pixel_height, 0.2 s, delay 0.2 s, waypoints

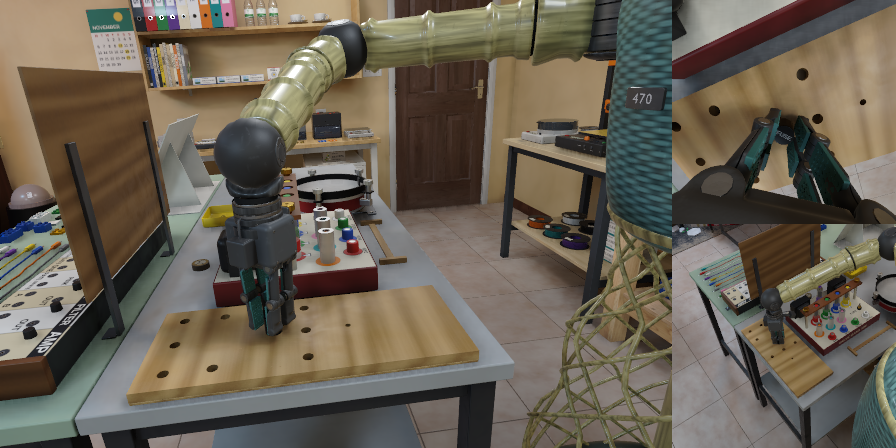R -111 313 518, 0 100 1, 85 0 -53, 21. Base. Camera 361, -2 33 94, 100 6 0

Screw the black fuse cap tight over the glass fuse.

R269291081500500500490
